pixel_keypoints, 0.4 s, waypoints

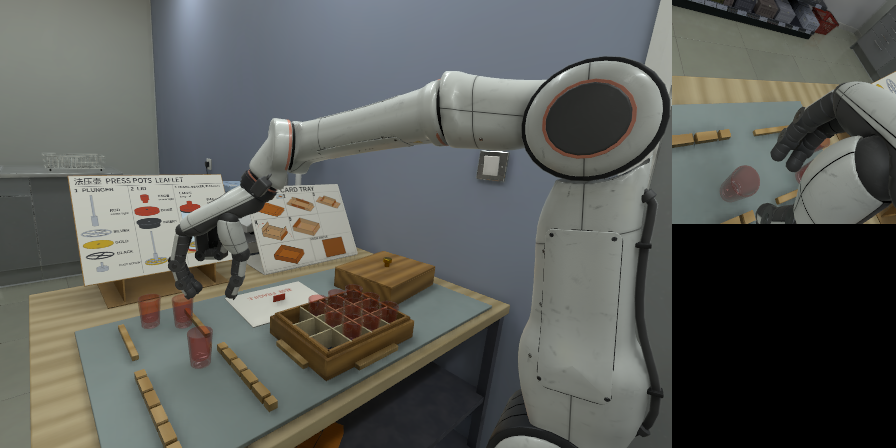R -227 115 629, -5 97 23, -100 -7 6, 49, tips 21 31 177, 33 102 178, 8 102 178, -14 57 93, -30 55 85. Base. Camera 1278, 6 -97 -23

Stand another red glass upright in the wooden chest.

R363542500382639498346633497t500500500m500500500l500500500 B500500500
